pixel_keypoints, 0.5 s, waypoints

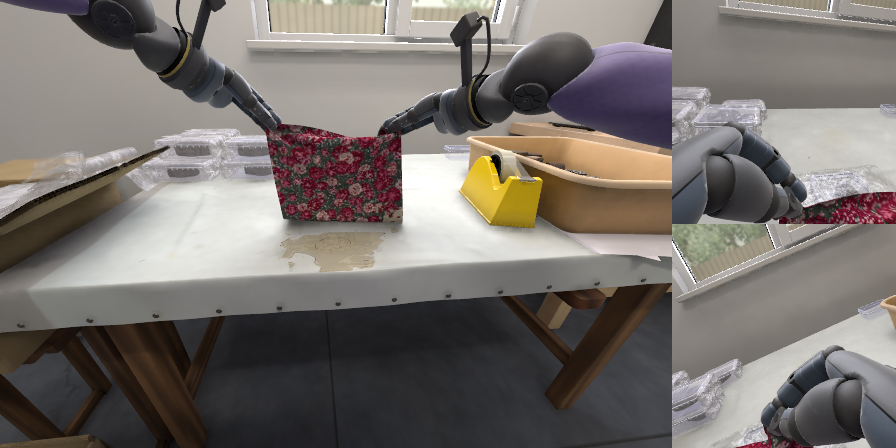R 98 -163 417, -82 24 53, 40 -42 81, 0, tips 18 40 106, 26 42 107, 7 42 107. L -109 -166 400, 67 56 49, 24 46 -86, 0, tips 16 -36 107, 26 -42 107, 7 -42 107. Head -6 27. Camera 989, 0 -89 -47

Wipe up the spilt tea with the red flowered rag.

R649348422t504532481i500477484m500486492 L355299418430399427430395431t506462480i500524484m500515492
